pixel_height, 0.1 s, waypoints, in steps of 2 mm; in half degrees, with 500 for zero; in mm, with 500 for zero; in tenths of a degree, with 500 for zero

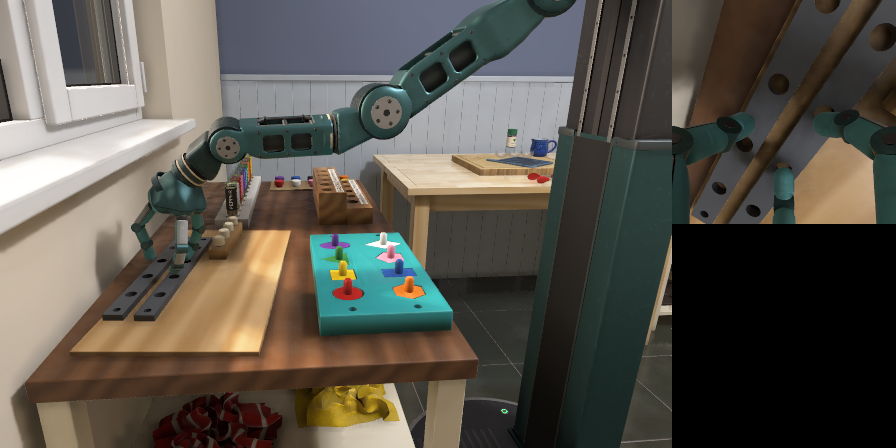R -298 314 773, -21 98 0, 98 21 1, 55, tips 0 -36 152, 31 18 152, -31 18 152. Base. Camera 1154, 0 31 95, 100 -1 0

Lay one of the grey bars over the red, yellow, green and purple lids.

R170260417500500500500t500500500i500500500m500500500 B500500500
